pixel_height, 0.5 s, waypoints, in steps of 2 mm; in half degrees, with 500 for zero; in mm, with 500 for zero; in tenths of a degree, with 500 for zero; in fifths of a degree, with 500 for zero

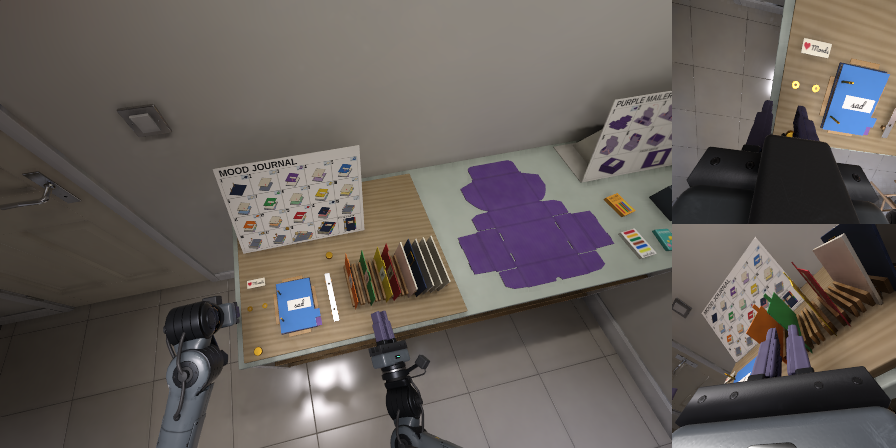R 120 800 133, -21 1 98, 81 56 17, 13. L -279 743 130, -5 97 25, 98 0 21, 30. Base. Head 0 62. Camera 1689, 0 88 47, 100 0 0

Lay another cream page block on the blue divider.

R417299453515499436500 L227313473 B500500500
